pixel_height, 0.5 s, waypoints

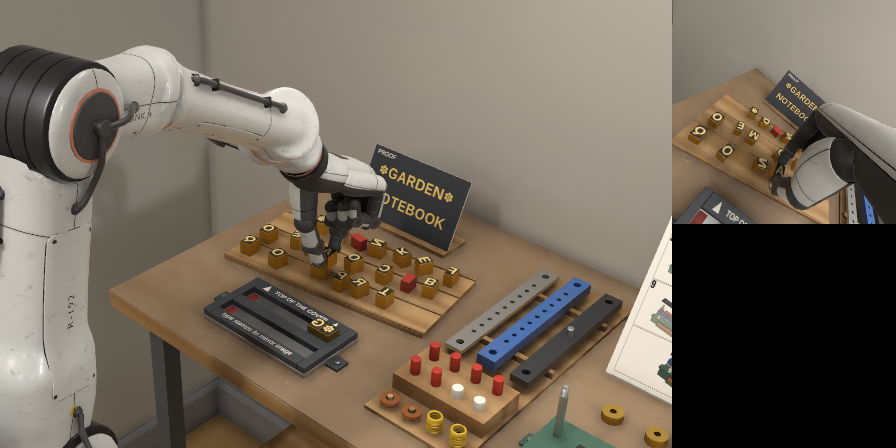R 9 795 1256, 3 100 3, 58 -4 81, 7, tips 21 44 176, 22 84 178, 9 62 94, -14 58 83, -30 58 75. Base. Camera 870, 1 52 86, 100 -3 0

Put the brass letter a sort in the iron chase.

R306293066499511500493t502512497i502489497m500501496r500503496l500501498 B500500500
